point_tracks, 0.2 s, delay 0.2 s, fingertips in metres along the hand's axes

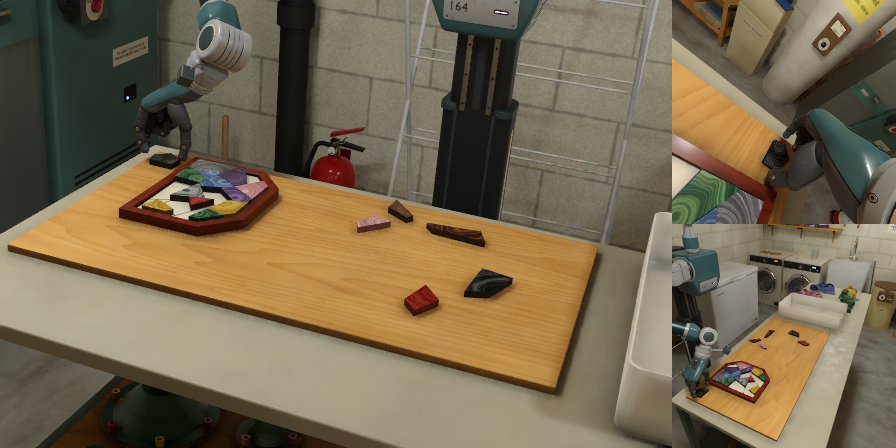R -297 -128 1654, -7 90 44, -94 -20 27, 37, tips 15 11 125, 15 83 125, 6 43 74, -10 40 66, -22 39 59. Base. Camera 656, 7 -90 -43
0: (161.9, 81.6, 1.602)
1: (177.5, 151.5, 1.646)
2: (148.0, 145.6, 1.662)
3 thumb: (0.015, 0.011, 0.125)
4 index: (0.015, 0.083, 0.125)
5 middle: (0.006, 0.043, 0.074)
6 ring: (-0.010, 0.040, 0.066)
7 little: (-0.022, 0.039, 0.059)
base: (0.000, 0.000, 0.000)

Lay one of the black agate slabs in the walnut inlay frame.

0: (161.8, 88.3, 1.607)
1: (175.6, 157.6, 1.652)
2: (149.8, 152.4, 1.666)
3 thumb: (0.015, 0.017, 0.125)
4 index: (0.015, 0.077, 0.125)
5 middle: (0.006, 0.043, 0.073)
6 ring: (-0.010, 0.040, 0.065)
